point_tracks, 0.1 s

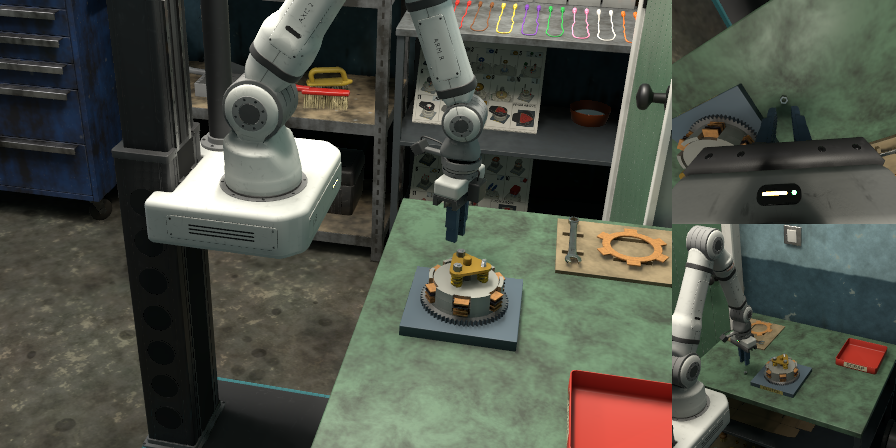R 218 14 1658, 0 87 49, 55 -41 73, 20. Base. Camera 890, 1 -87 -49
0: (459.4, 171.4, 1.599)
1: (449.6, 235.2, 1.643)
2: (459.6, 226.1, 1.673)
base: (0.000, 0.000, 0.000)

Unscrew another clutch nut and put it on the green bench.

0: (461.4, 148.6, 1.561)
1: (447.3, 212.6, 1.611)
2: (465.7, 207.5, 1.629)
